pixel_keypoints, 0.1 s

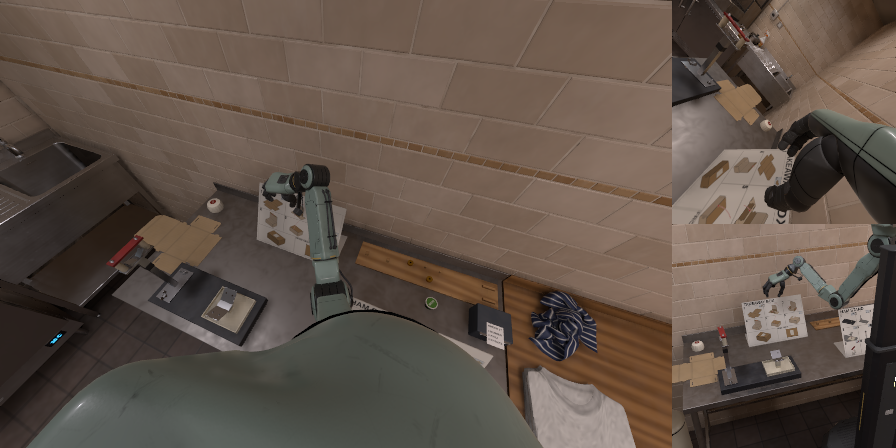R -205 -90 848, -11 32 94, -92 -39 2, 62, tips 20 16 149, 31 96 150, 8 96 150, -13 48 80. Base. Head 24 53. Camera 961, 0 -60 -80

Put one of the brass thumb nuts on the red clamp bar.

R456437516470466514449452516t500500500i500500500m500500500r500499499 B500500500
